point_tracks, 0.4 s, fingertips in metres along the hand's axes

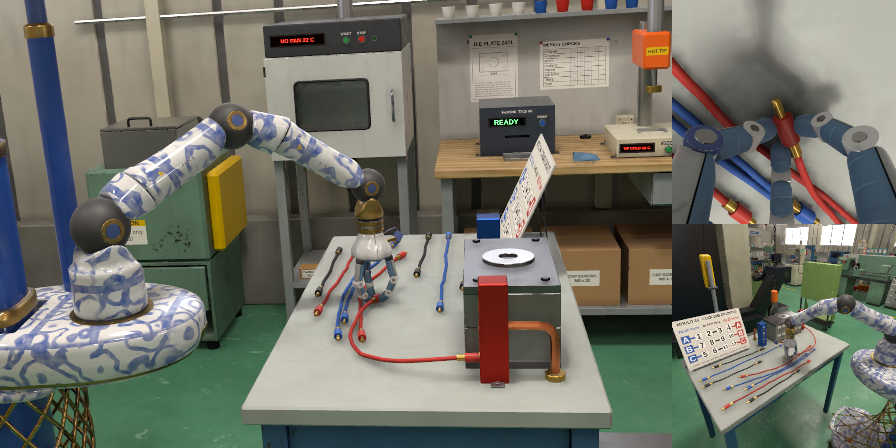R 84 160 1981, 6 97 24, 27 22 -94, 16, tips 0 -15 145, 16 8 146, -14 5 145. Base. Camera 1525, -6 -96 -26
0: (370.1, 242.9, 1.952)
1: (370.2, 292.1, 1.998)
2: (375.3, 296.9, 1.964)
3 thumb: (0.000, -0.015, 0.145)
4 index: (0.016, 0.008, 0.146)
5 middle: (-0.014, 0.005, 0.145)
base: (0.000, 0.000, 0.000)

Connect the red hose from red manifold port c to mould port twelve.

0: (396.1, 233.8, 1.947)
1: (398.2, 284.3, 1.986)
2: (399.0, 287.2, 1.965)
3 thumb: (0.000, -0.014, 0.145)
4 index: (0.008, 0.004, 0.143)
5 middle: (-0.009, 0.005, 0.143)
